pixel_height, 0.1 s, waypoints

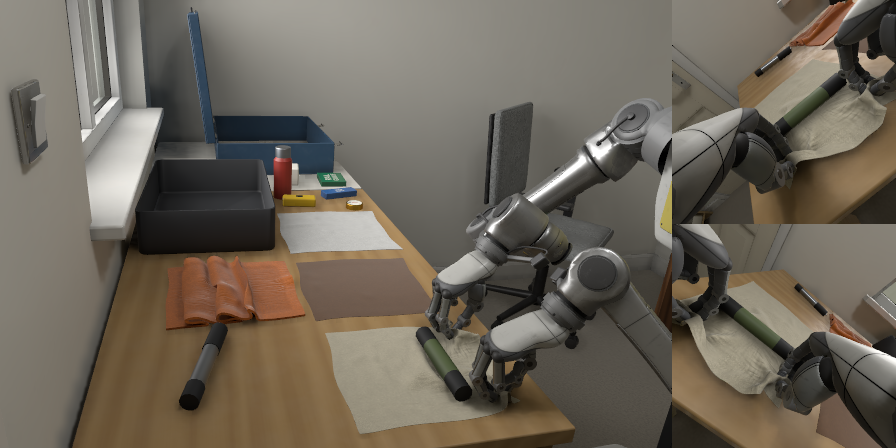R 245 538 874, 0 100 0, -96 0 -29, 0, tips 19 49 128, 24 64 133, 6 64 132, -11 44 65. L 282 537 704, 0 100 0, 99 0 12, 7, tips 18 -43 131, 24 -65 133, 6 -67 133, -11 -44 65. Base. Camera 551, 2 36 93, 100 -5 0

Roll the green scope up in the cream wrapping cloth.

R453330010500499501504t497495502i501501500m500501500r500500500 L499390012500500501510t498509503i501495502m500497502r500500504 B500500500
